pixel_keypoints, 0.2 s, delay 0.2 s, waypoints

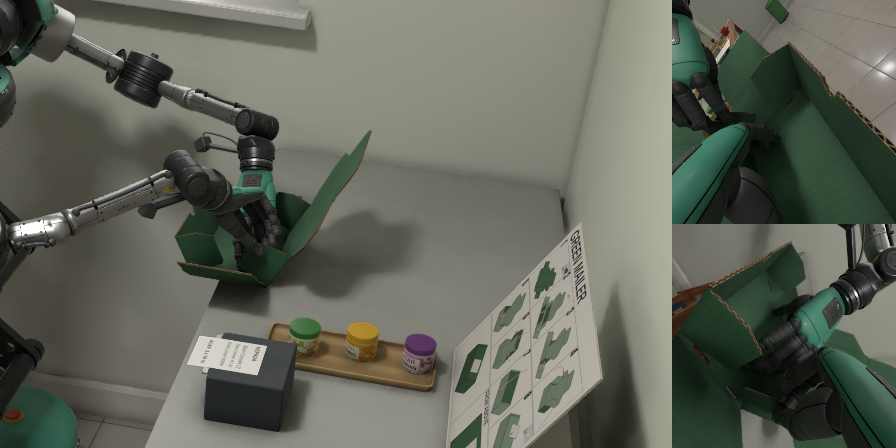R -132 40 1891, 50 81 32, 14 -44 89, 0, tips 13 40 124, 24 53 126, 4 53 125, -13 48 122, -27 50 110. L -155 42 2023, 8 90 42, 12 -43 90, 96, tips 11 19 119, 20 -113 121, 3 -113 121, -12 -112 119, -28 -110 98. Base. Camera 975, 11 -89 -45

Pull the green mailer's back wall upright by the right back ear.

R373454504411543501415533503t503523490i496486494m501496499r500500500l500500500 L407453503419520504407565505t504499501i500501501m501502501r500500500l500500500 B500500500
